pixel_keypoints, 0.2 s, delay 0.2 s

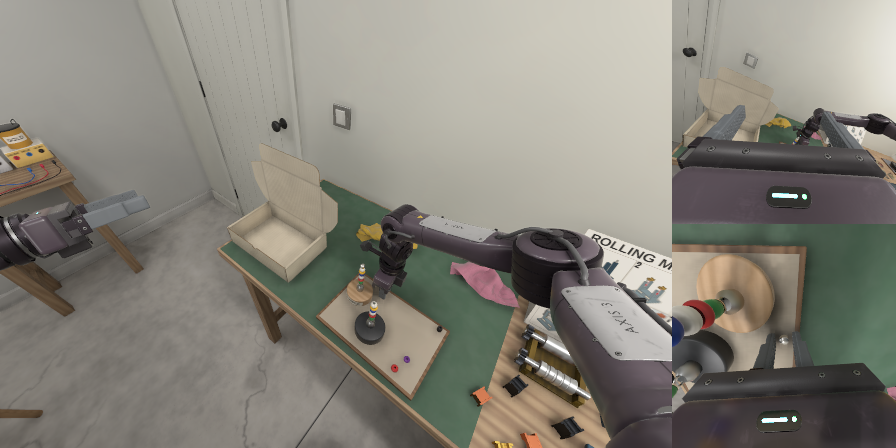R 150 205 790, 0 73 69, 58 -56 59, 24. L -339 -40 433, 70 -44 57, 68 16 -72, 110. Base. Camera 1538, 0 -73 -69

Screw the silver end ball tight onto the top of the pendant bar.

R553562499545604504550593494 L202512500303470500294458500
